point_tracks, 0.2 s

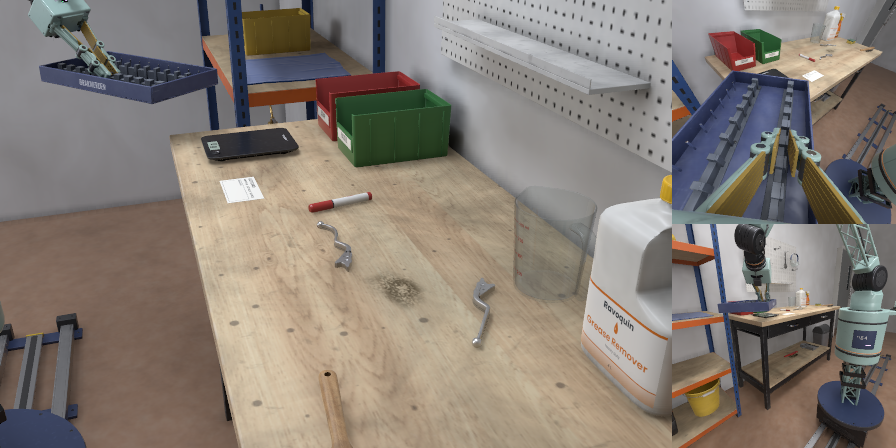R -586 -391 1839, 63 77 -7, -54 37 -76, 16. Base. Camera 970, -2 -90 -43
0: (77.9, 35.1, 1.848)
1: (111.7, 68.8, 1.853)
2: (100.8, 71.8, 1.826)
base: (0.000, 0.000, 0.000)

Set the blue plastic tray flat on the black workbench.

0: (77.9, 31.8, 1.834)
1: (109.4, 66.2, 1.831)
2: (103.0, 67.9, 1.816)
